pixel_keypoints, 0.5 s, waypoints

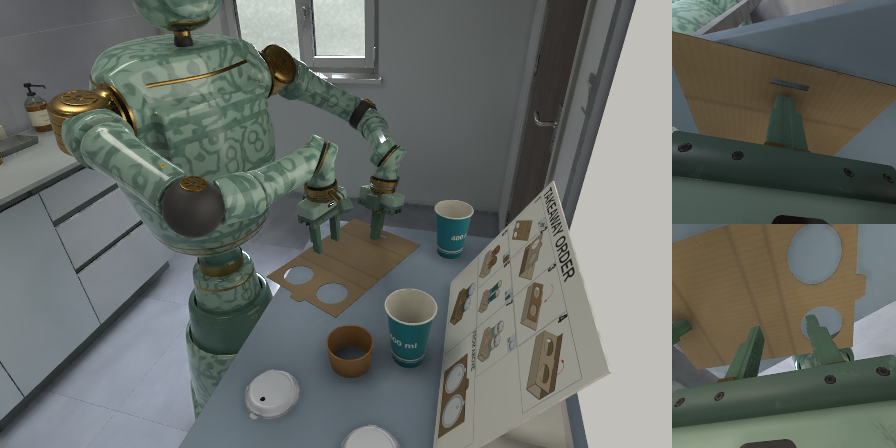R -21 40 957, 7 83 56, -65 46 -60, 48. L 104 27 1112, -12 93 35, 75 31 -58, 0. Base. Camera 628, -5 -85 -53

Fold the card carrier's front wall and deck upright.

R487464509499522505482540509 L545454503541519503535516503 B500500500
